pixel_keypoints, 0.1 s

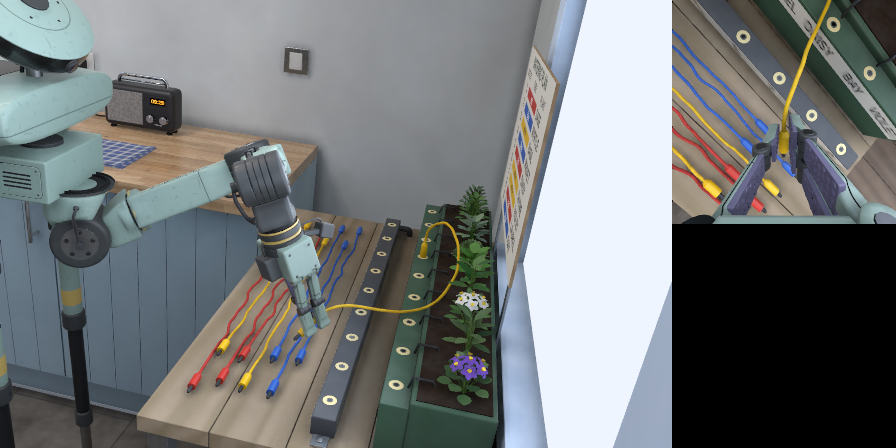R -40 151 993, 27 88 40, 57 19 -80, 11. Base. Camera 628, 10 -91 -40

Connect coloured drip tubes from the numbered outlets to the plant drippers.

R445517535484599522487604529
